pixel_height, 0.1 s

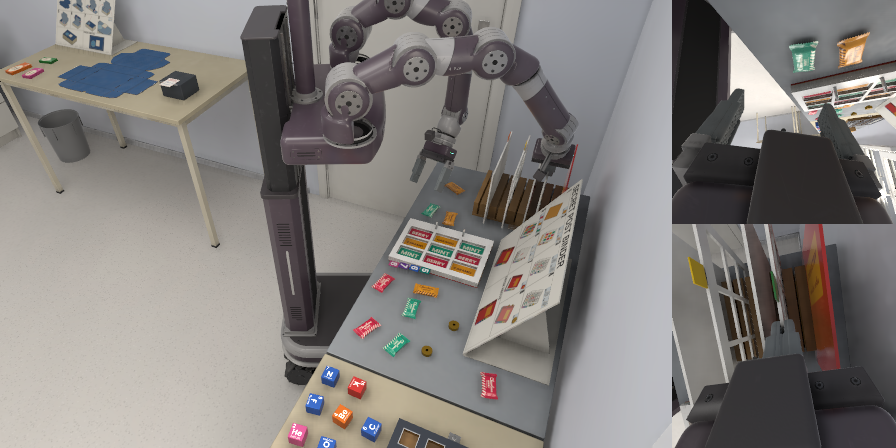R 554 833 1140, 23 86 45, 90 0 -44, 3. L 235 931 1229, -39 77 -51, 60 -21 -78, 94. Base. Camera 1016, -3 66 75, 100 5 0

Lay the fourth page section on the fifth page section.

R551158219500501500497 L426182085 B500500500
